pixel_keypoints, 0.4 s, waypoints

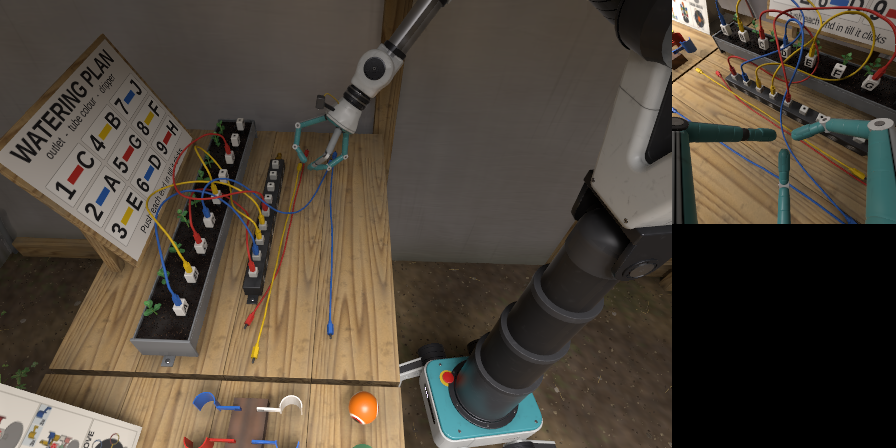R -79 -124 970, -58 74 34, -9 -48 87, 23, tips 0 -18 167, 16 9 167, -16 9 167. Base. Camera 786, 1 -66 -76

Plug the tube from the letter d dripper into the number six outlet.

R495335620489399652485385644t500500500i500500500m500500500 B500500500
